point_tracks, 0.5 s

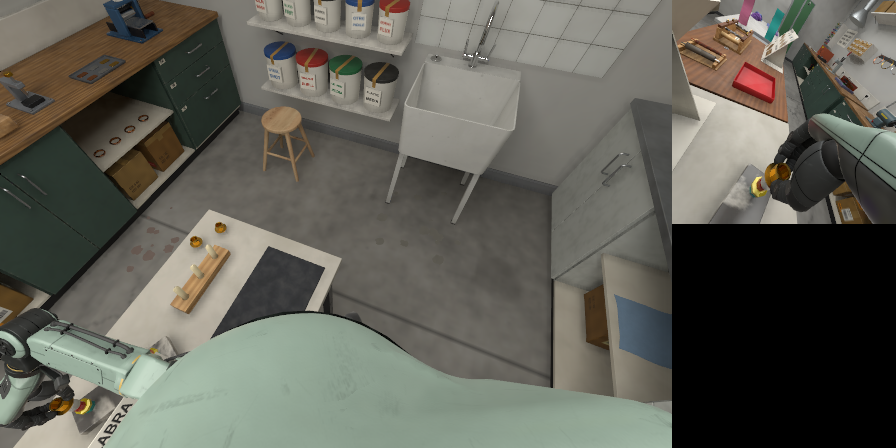R -650 418 692, 1 57 82, -71 58 -40, 21, tips 19 35 148, 31 75 150, 9 75 150, -13 51 67. Base. Camera 953, 0 -56 -83
0: (8.2, 398.5, 0.593)
1: (64.7, 395.7, 0.700)
2: (45.5, 410.2, 0.684)
3: (0.019, 0.035, 0.148)
4: (0.031, 0.075, 0.150)
5: (0.009, 0.075, 0.150)
6: (-0.013, 0.051, 0.067)
base: (0.000, 0.000, 0.000)

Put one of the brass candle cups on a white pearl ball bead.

0: (8.6, 398.5, 0.594)
1: (61.2, 402.0, 0.694)
2: (49.2, 403.7, 0.692)
3: (0.021, 0.044, 0.146)
4: (0.030, 0.071, 0.149)
5: (0.008, 0.070, 0.148)
6: (-0.013, 0.052, 0.067)
